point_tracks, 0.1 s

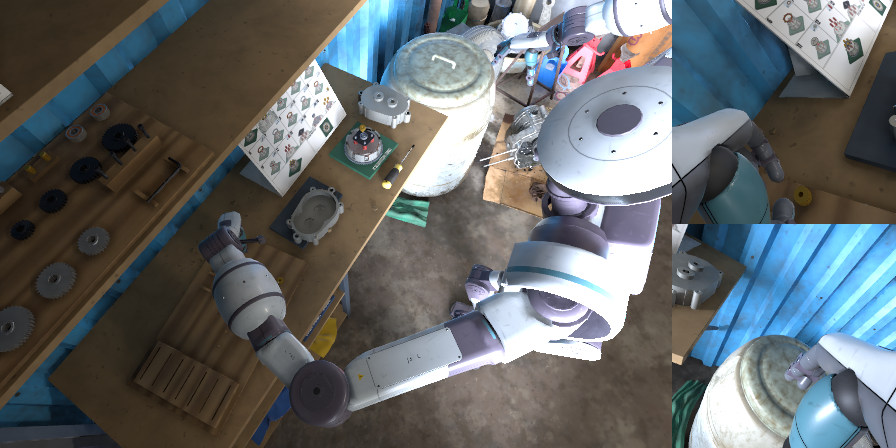R 613 -531 1368, 6 43 90, -68 -64 35, 119, tips 21 -14 152, 30 130 154, 6 130 155. L -297 47 1249, 5 43 90, 33 85 -42, 10, tips 25 -37 133, 26 -80 135, 9 -54 93. Base. Camera 1185, -5 -43 -90
0: (525.4, 39.9, 1.260)
1: (529.5, 79.7, 1.344)
2: (495.7, 59.4, 1.393)
3: (0.021, -0.014, 0.152)
4: (0.030, 0.130, 0.154)
5: (0.006, 0.130, 0.155)
10: (229.9, 221.7, 1.141)
11: (242.1, 242.2, 1.243)
12: (239.9, 234.0, 1.256)
13: (0.025, -0.037, 0.133)
14: (0.026, -0.080, 0.135)
15: (0.009, -0.054, 0.093)
base: (0.000, 0.000, 0.000)

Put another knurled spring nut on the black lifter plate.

0: (525.3, 39.9, 1.260)
1: (529.5, 79.7, 1.344)
2: (495.7, 59.4, 1.393)
10: (231.7, 222.0, 1.149)
11: (243.7, 242.8, 1.251)
12: (241.3, 233.8, 1.265)
13: (0.024, -0.033, 0.134)
14: (0.025, -0.083, 0.135)
